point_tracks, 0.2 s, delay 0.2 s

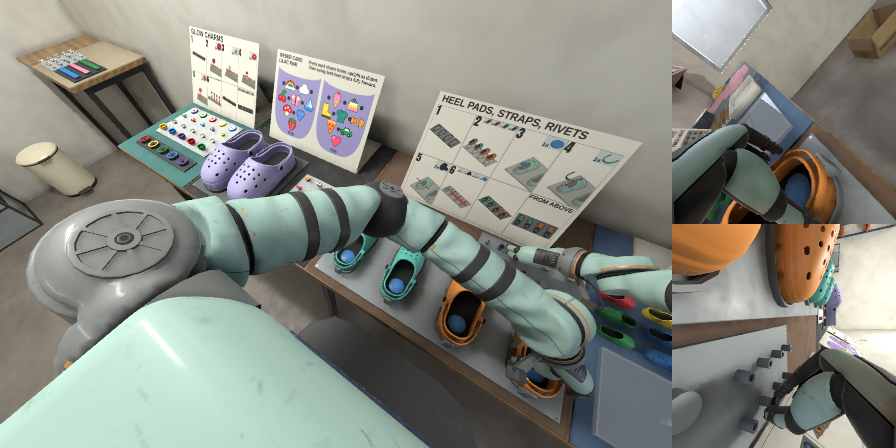R 469 74 616, 24 -5 97, -94 -24 22, 3, tips 13 28 104, 13 50 105, 5 37 63. L 386 286 442, 6 54 84, -82 -44 35, 57, tips 12 8 104, 13 -86 105, 6 -37 56. Base. Camera 594, -5 -55 -83
0: (542.6, 260.7, 0.500)
1: (519.5, 252.4, 0.614)
2: (509.6, 250.0, 0.619)
3: (0.013, 0.028, 0.104)
4: (0.013, 0.050, 0.105)
5: (0.005, 0.037, 0.063)
10: (596.3, 375.4, 0.342)
11: (518.7, 362.3, 0.456)
12: (565.0, 389.8, 0.429)
13: (0.012, 0.008, 0.104)
14: (0.013, -0.086, 0.105)
15: (0.006, -0.037, 0.056)
base: (0.000, 0.000, 0.000)

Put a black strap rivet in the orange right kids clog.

0: (546.7, 258.5, 0.491)
1: (521.8, 250.4, 0.605)
2: (513.1, 248.3, 0.609)
3: (0.013, 0.036, 0.102)
4: (0.014, 0.046, 0.104)
5: (0.006, 0.037, 0.058)
10: (607.0, 375.5, 0.328)
11: (524.9, 362.4, 0.442)
12: (571.7, 389.9, 0.416)
13: (0.013, 0.007, 0.104)
15: (0.006, -0.037, 0.062)
